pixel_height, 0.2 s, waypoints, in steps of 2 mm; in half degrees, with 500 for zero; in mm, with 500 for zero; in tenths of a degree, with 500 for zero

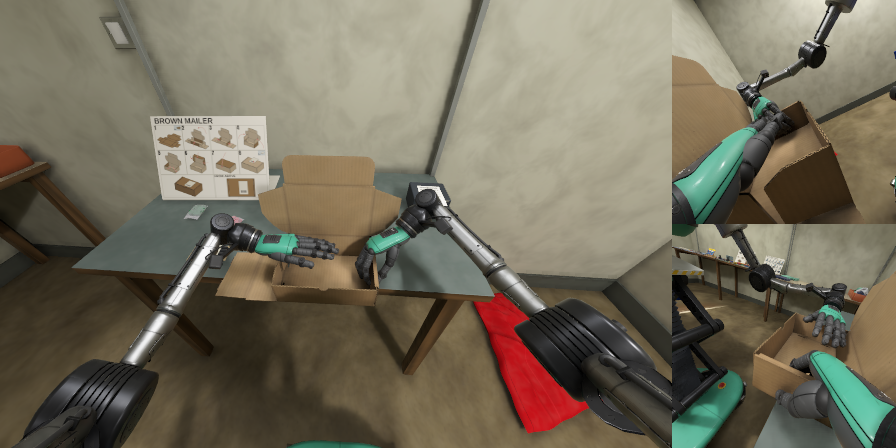R 100 470 330, -10 90 -43, -99 -13 -5, 7, tips 17 48 123, 21 69 125, 4 71 124, -12 68 121, -27 69 109. L -88 474 352, 47 87 -16, -88 46 -6, 29, tips 56 -104 74, 26 -144 97, 4 -153 101, -18 -145 97, -40 -121 88. Base. Camera 1299, 0 66 75, 100 1 0

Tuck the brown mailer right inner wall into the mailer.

R377282408495501498493t499508497i500495499m500499499r500500500l500500500 L302272412501499500501t500500500i500500500r500501501l500498497 B500500500
